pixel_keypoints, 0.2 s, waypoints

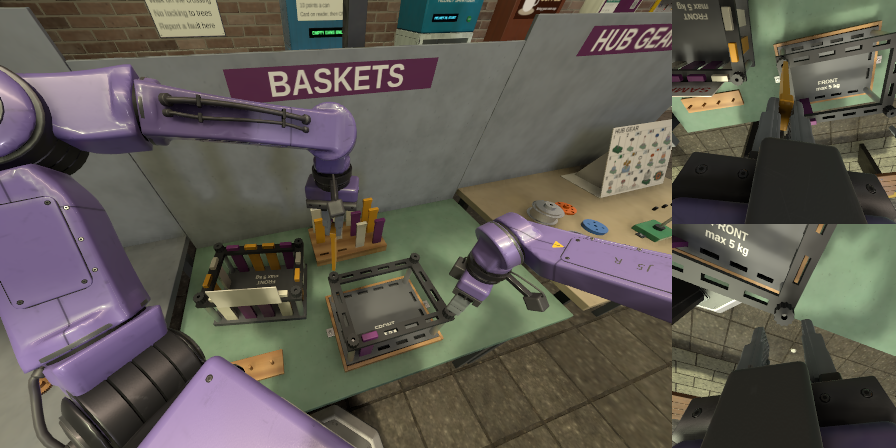R 282 176 515, 0 71 70, 66 -53 54, 38. L -5 8 493, 1 70 71, 99 7 -9, 13. Base. Camera 1510, 0 -71 -71

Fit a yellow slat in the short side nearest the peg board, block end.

R644569501 L503476441507540456498542444 B500500500
